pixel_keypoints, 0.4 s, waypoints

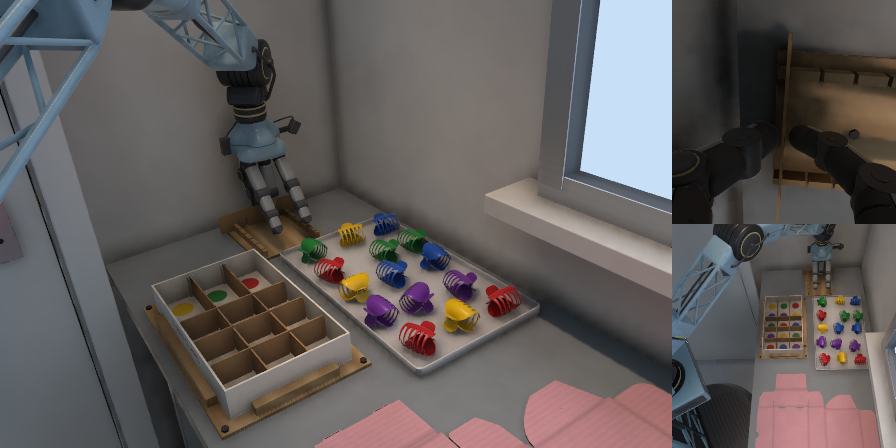R -149 -42 1165, 5 87 50, 55 40 -74, 7, tips 0 -16 176, 30 124 157, 0 14 178, -30 125 157. Base. Camera 527, -8 -89 -46

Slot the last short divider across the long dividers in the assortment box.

R418383501423464498427470503t500506500i500500500m500492500r500500500 B500500500
